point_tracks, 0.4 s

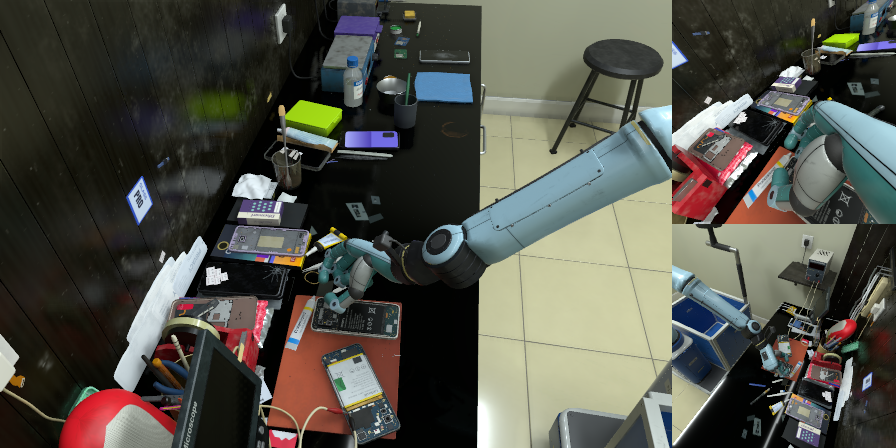R -23 122 936, -69 67 29, -23 -57 79, 19, tips 20 30 128, 20 82 130, 8 52 88, -12 48 78, -26 46 71. Camera 801, -4 -72 -69
0: (370.0, 247.6, 0.901)
1: (324.6, 299.4, 0.921)
2: (320.0, 284.7, 0.951)
3: (0.020, 0.030, 0.128)
4: (0.020, 0.082, 0.130)
5: (0.008, 0.052, 0.088)
6: (-0.012, 0.048, 0.078)
7: (-0.026, 0.046, 0.071)

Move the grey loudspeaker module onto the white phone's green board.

0: (369.9, 247.1, 0.903)
1: (323.9, 298.9, 0.920)
2: (319.0, 284.1, 0.950)
5: (0.007, 0.052, 0.088)
7: (-0.025, 0.046, 0.071)
